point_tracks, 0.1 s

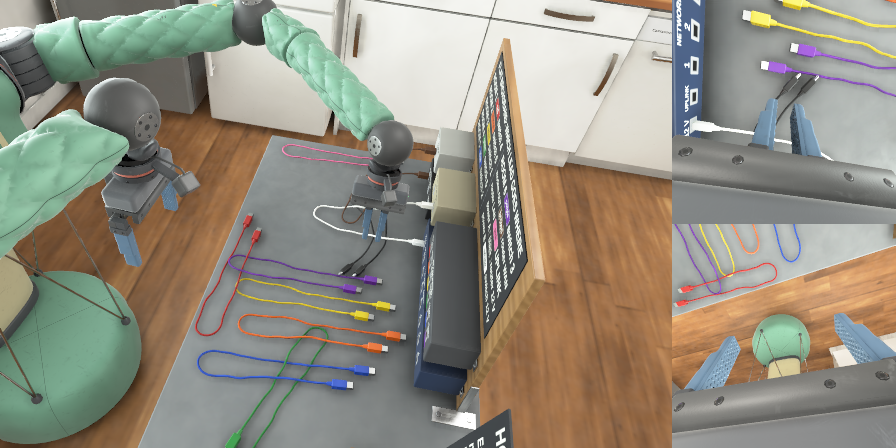R -280 8 783, -8 69 72, -23 69 -68, 110. L 77 21 1096, -13 85 51, -98 -20 8, 17. Camera 902, 8 -69 -72
0: (136.2, 168.2, 0.697)
1: (170.7, 200.0, 0.828)
2: (130.5, 259.6, 0.739)
10: (381.2, 182.9, 1.034)
11: (362.7, 231.1, 1.097)
12: (379.7, 234.6, 1.094)

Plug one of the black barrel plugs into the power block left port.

0: (136.2, 168.3, 0.696)
1: (170.7, 200.0, 0.828)
2: (130.4, 259.7, 0.739)
10: (380.7, 197.1, 1.050)
11: (360.1, 241.4, 1.117)
12: (375.8, 247.4, 1.109)
